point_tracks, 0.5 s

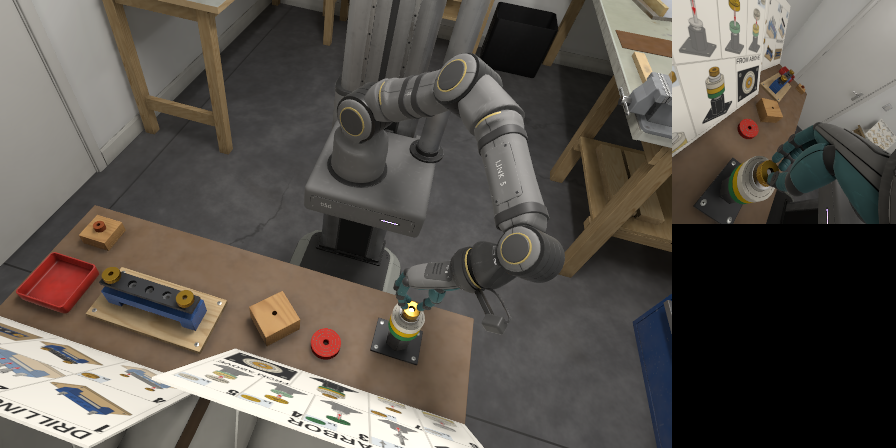R 129 131 680, -8 64 77, -92 -34 19, 11, tips 12 28 105, 20 52 106, 6 51 106. Base. Camera 740, 9 -64 -77
0: (432.0, 261.4, 0.588)
1: (422.1, 306.2, 0.677)
2: (404.1, 299.2, 0.683)
3: (0.012, 0.028, 0.105)
4: (0.020, 0.052, 0.106)
5: (0.006, 0.051, 0.106)
base: (0.000, 0.000, 0.000)

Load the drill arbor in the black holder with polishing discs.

0: (431.7, 260.4, 0.589)
1: (417.5, 295.9, 0.689)
2: (407.1, 307.8, 0.673)
3: (0.012, 0.028, 0.104)
4: (0.020, 0.051, 0.106)
5: (0.005, 0.051, 0.105)
